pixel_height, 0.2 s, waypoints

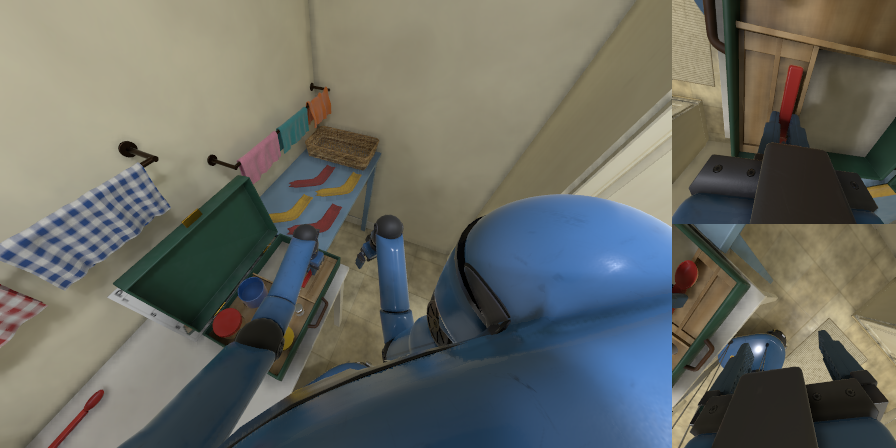R 126 707 415, -8 99 15, 87 0 49, 94. L -95 790 413, 0 100 0, -91 0 42, 15. Base. Head -29 51. Camera 865, 0 78 63, 100 0 0

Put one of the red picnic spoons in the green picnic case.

R370257158 L311270065500501501495 B501500500
